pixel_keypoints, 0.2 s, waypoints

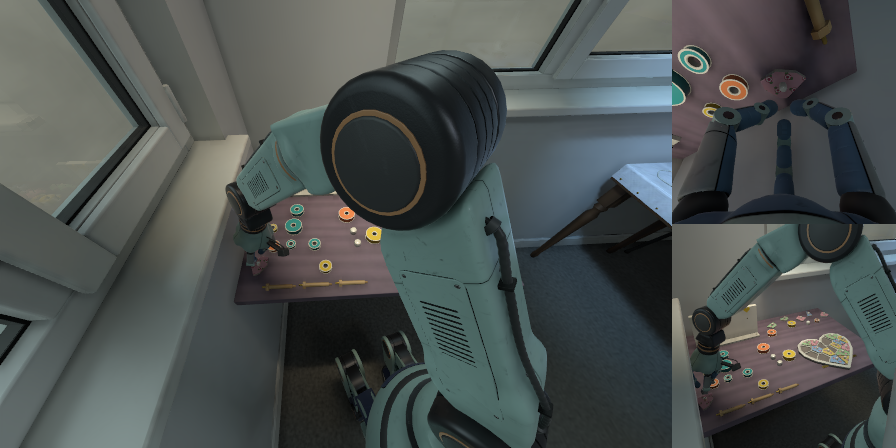R -231 82 636, -27 55 79, -84 28 -47, 18, tips 0 -17 147, 15 8 146, -15 9 146. Base. Camera 632, 0 -61 -79

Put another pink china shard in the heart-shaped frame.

R417511506425539508409548502t500500500i500500500m500500500 B500500500
